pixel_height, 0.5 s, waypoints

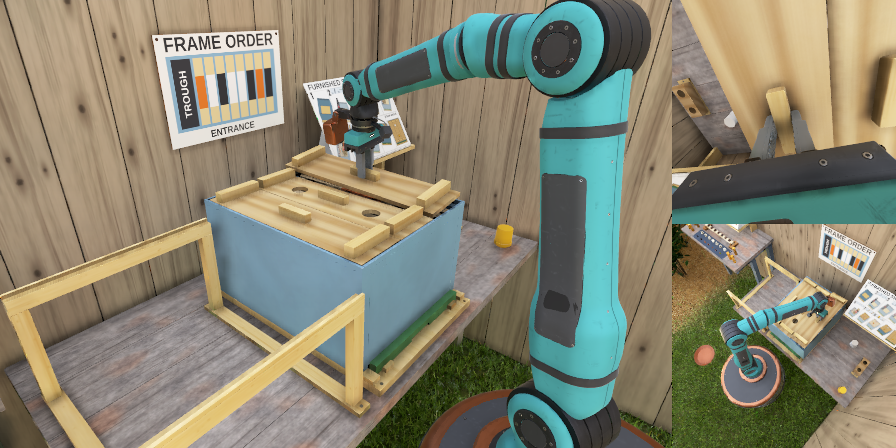R 75 380 1105, 5 99 10, -66 11 -74, 22. Base. Camera 716, -1 44 90, 100 1 0

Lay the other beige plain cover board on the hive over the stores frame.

R365176320499500498490 B500500500
